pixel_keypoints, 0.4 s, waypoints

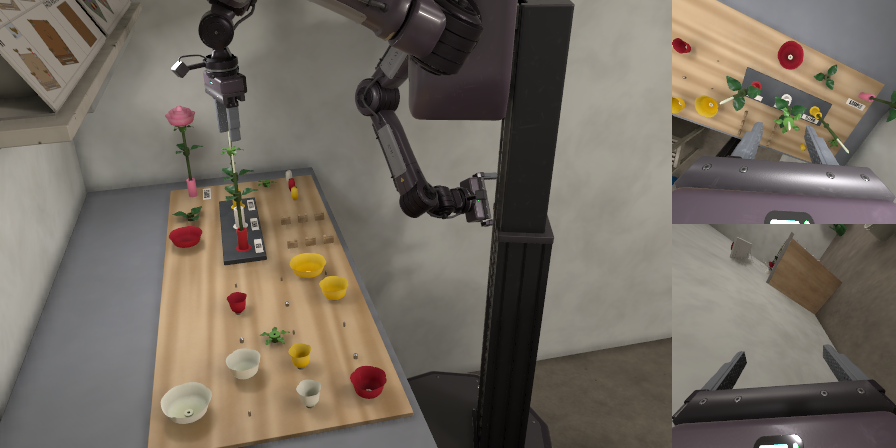R 450 -69 1650, 90 -6 42, 15 97 -17, 110. L -226 -197 1304, 4 89 46, -49 -39 78, 60. Base. Camera 1552, -4 -89 -46

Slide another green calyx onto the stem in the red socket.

R630463500661426500671496500 L371284441371364446388381441 B500500500
